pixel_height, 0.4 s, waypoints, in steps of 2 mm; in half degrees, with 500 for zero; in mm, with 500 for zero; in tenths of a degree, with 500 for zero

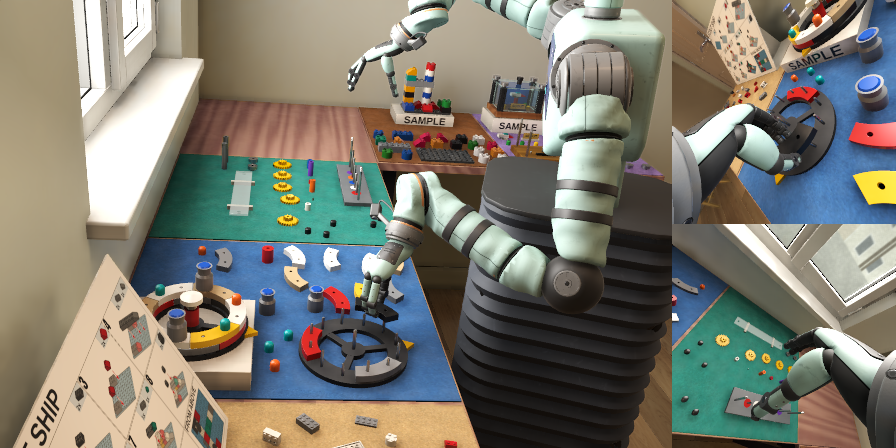R 112 373 1480, 0 100 0, -96 0 26, 81, tips 13 -10 103, 18 89 104, 3 90 105. L 117 620 991, 0 100 0, 49 1 87, 21, tips 12 -23 104, 18 -56 105, 3 -57 105. Base. Camera 1428, 3 43 90, 100 -8 0

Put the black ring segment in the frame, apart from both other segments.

R372088528 L375306402501496499485t501486496i499509497m500504499 B501499499
